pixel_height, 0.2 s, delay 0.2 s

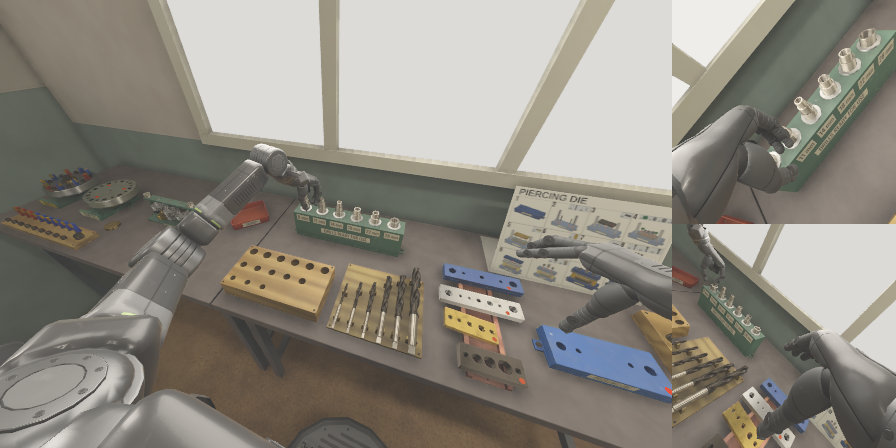R 337 312 206, -18 93 33, -13 -36 92, 96, tips 15 -12 123, 21 106 124, 4 106 125, -13 107 122, -28 104 102. L -86 439 607, 3 100 2, -63 3 -77, 21, tips 15 -29 125, 24 -65 126, 6 -65 125, -10 -40 62, -22 -39 56. Base. Head 21 41. Camera 626, 0 66 76, 100 0 0

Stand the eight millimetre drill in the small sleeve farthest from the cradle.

R545285314 L316223157500536498499t500499500i500501500m500499500r500500503l500500503 B500500500 E500500
